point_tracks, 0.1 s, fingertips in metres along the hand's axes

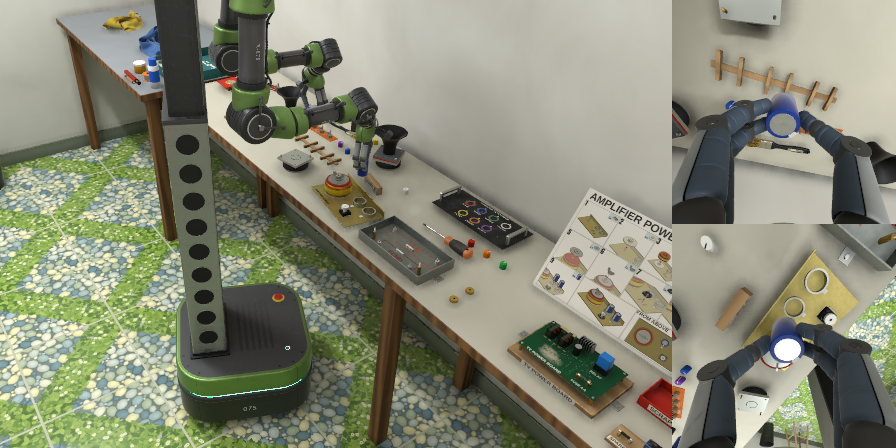R 85 -190 1921, -4 82 57, -34 53 -78, 24, tips 0 -20 144, 12 21 146, -12 22 147. L -84 -411 2208, -4 81 58, -74 -42 53, 26, tips 0 22 145, 12 -21 146, -12 -21 146. Base. Camera 1101, 4 -81 -58
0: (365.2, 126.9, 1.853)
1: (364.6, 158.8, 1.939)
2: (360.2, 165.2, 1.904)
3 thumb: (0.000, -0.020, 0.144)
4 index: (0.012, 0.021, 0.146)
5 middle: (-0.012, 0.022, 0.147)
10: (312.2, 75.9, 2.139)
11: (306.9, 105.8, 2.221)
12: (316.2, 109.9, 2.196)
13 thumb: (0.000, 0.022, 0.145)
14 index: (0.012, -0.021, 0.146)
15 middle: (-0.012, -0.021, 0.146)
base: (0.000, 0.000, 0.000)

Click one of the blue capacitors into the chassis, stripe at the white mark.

0: (371.3, 145.7, 1.818)
1: (368.9, 178.1, 1.899)
2: (368.0, 183.0, 1.875)
3 thumb: (0.000, 0.020, 0.120)
4 index: (0.012, -0.014, 0.127)
5 middle: (-0.012, -0.016, 0.128)
10: (312.2, 75.9, 2.139)
11: (308.3, 106.4, 2.217)
12: (314.6, 109.2, 2.200)
13 thumb: (0.000, 0.008, 0.141)
14 index: (0.012, -0.009, 0.142)
15 middle: (-0.012, -0.008, 0.141)
